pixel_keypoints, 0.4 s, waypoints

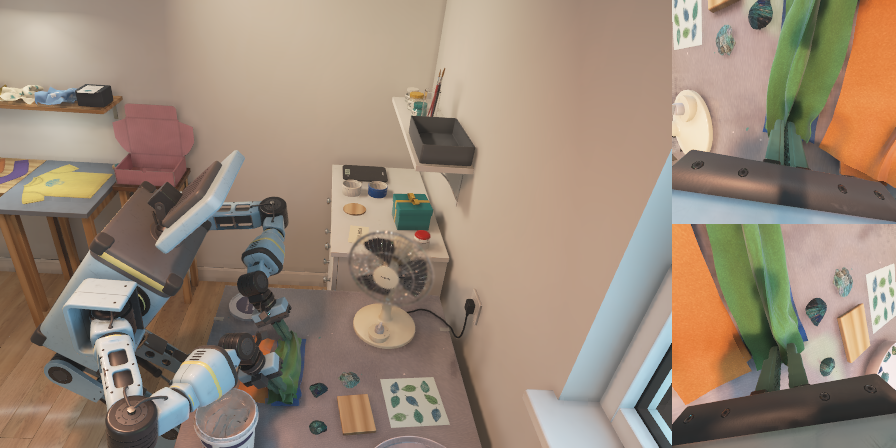R -157 454 1328, 46 69 56, 89 -38 -26, 11. L -155 352 1500, 45 83 32, -89 38 27, 3. Base. Camera 1129, 6 -85 -52

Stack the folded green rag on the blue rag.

R414713507437747504444744504 L426626506443672505451666502 B500500500
